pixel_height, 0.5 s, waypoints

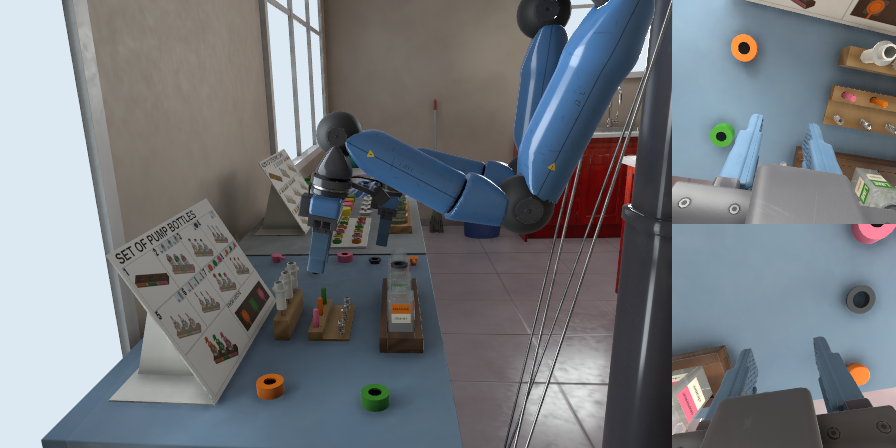R 107 391 1306, -19 98 2, 14 1 99, 56. L -44 290 846, -21 98 3, 11 0 99, 40. Base. Camera 499, -1 26 97, 100 5 0

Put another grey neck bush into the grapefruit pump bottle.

R376244055501527502500 L317260210 B500500500
